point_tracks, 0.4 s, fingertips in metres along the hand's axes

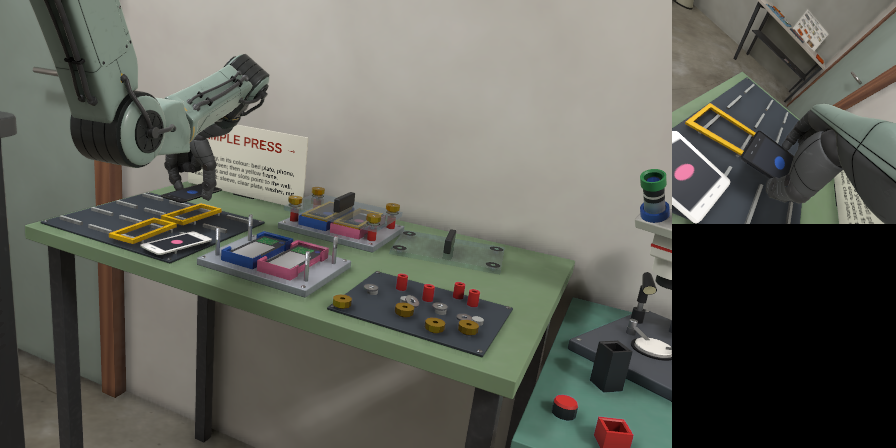R -290 -74 1275, -5 92 39, -85 -24 46, 35, tips 19 18 149, 19 91 150, 8 53 83, -14 49 74. Camera 431, 8 -95 -31
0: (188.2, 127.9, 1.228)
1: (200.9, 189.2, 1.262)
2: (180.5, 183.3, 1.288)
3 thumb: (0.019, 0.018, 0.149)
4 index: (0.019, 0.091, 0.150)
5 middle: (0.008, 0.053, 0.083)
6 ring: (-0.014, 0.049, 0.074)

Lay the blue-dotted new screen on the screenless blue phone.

0: (208.0, 130.1, 1.184)
1: (217.5, 192.7, 1.222)
2: (201.4, 188.3, 1.239)
3 thumb: (0.019, 0.021, 0.149)
4 index: (0.020, 0.087, 0.150)
6 ring: (-0.014, 0.049, 0.075)
